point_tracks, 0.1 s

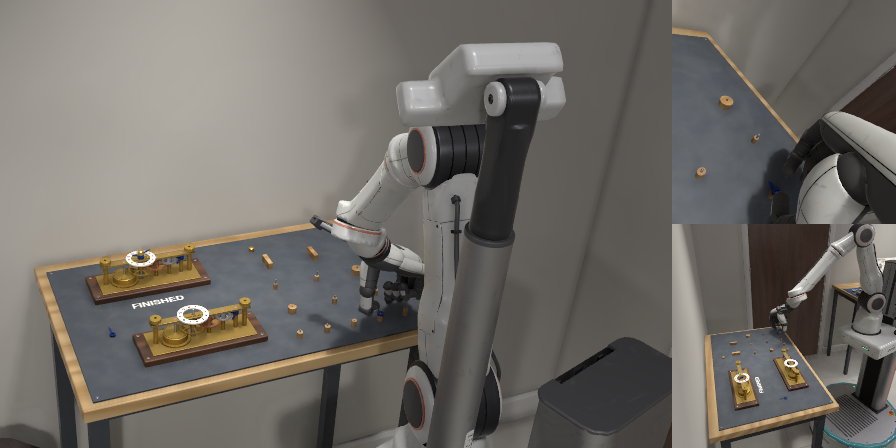R 95 171 1835, -8 87 49, 69 -31 66, 11, tips 24 44 155, 25 90 157, 9 62 106, -14 57 94, -31 55 85. Base. Camera 1067, 8 -87 -49
0: (388.0, 257.2, 1.776)
1: (376.4, 309.8, 1.825)
2: (386.2, 304.2, 1.845)
3: (0.024, 0.044, 0.155)
4: (0.025, 0.090, 0.157)
5: (0.009, 0.062, 0.106)
6: (-0.014, 0.057, 0.094)
7: (-0.031, 0.055, 0.085)
base: (0.000, 0.000, 0.000)

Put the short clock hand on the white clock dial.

0: (387.3, 261.0, 1.780)
1: (375.8, 313.4, 1.829)
2: (385.5, 307.8, 1.849)
4: (0.024, 0.090, 0.157)
5: (0.009, 0.062, 0.105)
6: (-0.014, 0.057, 0.095)
7: (-0.030, 0.055, 0.085)
